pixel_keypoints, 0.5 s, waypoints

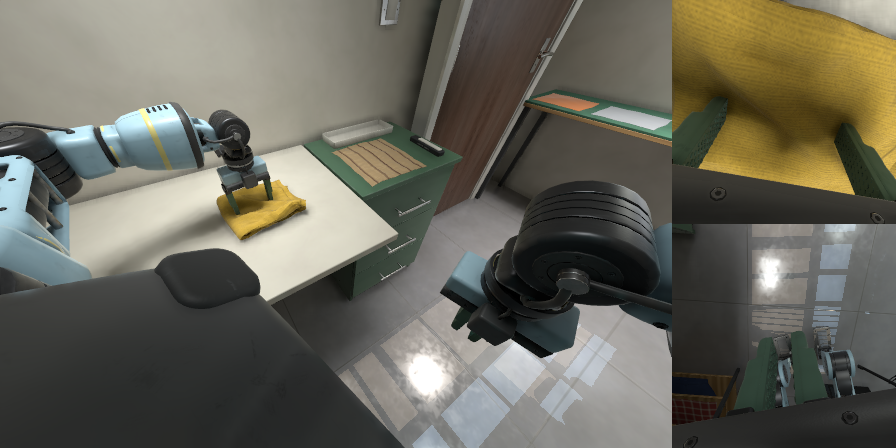R 192 150 326, 4 66 75, 75 48 -46, 14. L -237 -62 645, 0 71 71, 79 -44 44, 90. Base. Head 42 45. Camera 438, 0 -71 -71

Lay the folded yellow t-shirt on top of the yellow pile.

R674598501 L405413504 B500500500
